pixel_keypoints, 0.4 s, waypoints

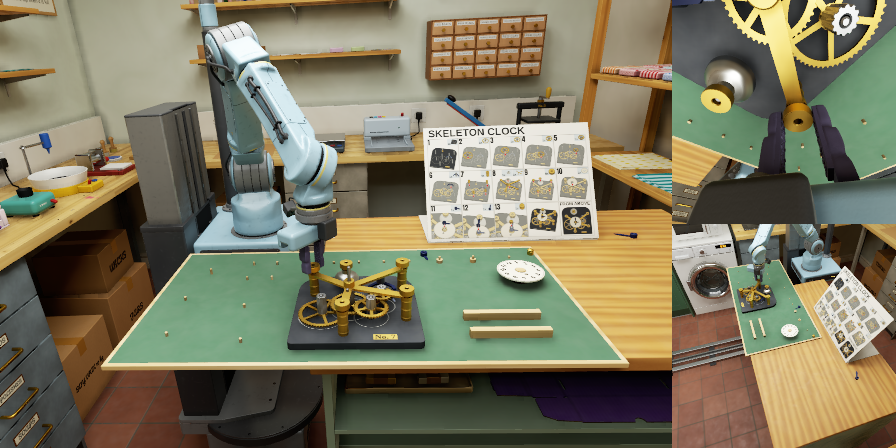R -36 72 854, 5 93 38, -66 31 -68, 24. Base. Camera 482, -5 -92 -38

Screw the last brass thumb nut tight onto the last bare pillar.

R479471487488559469478558507 B500500500
